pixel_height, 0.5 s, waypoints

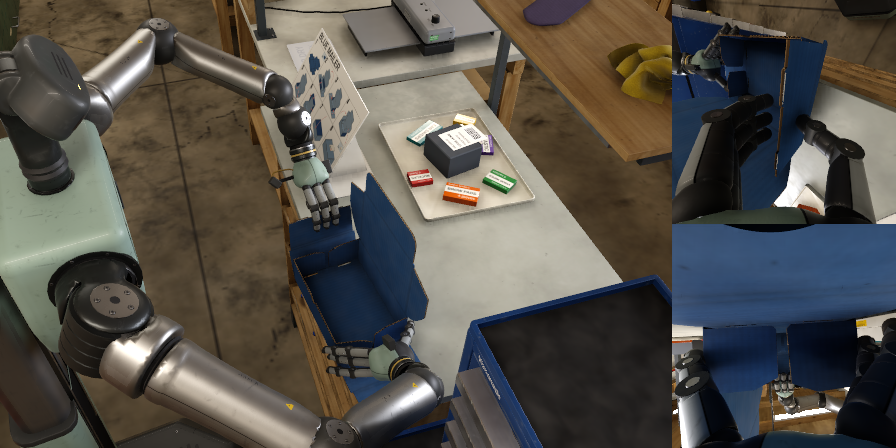R 63 1194 815, -38 48 79, -90 1 -44, 126, tips 0 -97 131, 23 102 129, 0 89 139, -23 99 133. L -38 1084 1066, 26 76 -59, -31 65 70, 27, tips 0 23 144, 23 -21 147, 0 -21 147, -23 -22 146. Base. Camera 1225, 0 72 70, 100 1 0

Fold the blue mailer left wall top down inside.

R367340027501500502500t500504503i500500500m500498500r500496503 L336252118500500501498t500498500i500500500m500500500r500500500 B500500500
